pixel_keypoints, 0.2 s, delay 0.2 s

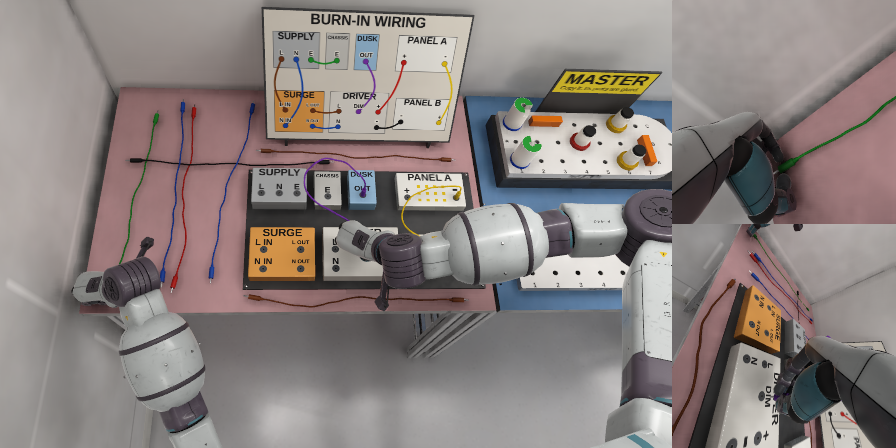R 67 42 1196, 23 3 97, -86 -45 22, 1, tips 21 47 153, 33 66 154, 9 71 155. L -532 176 1207, -8 42 90, 99 9 4, 11, tips 24 -36 133, 26 -80 135, 9 -54 93. Base. Camera 1201, 7 -41 -91

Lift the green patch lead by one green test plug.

R517528504529529505525526503t497508497i501500500m500493497 L258585501284610501268608501t500500499i500500500m500500500 B500500500
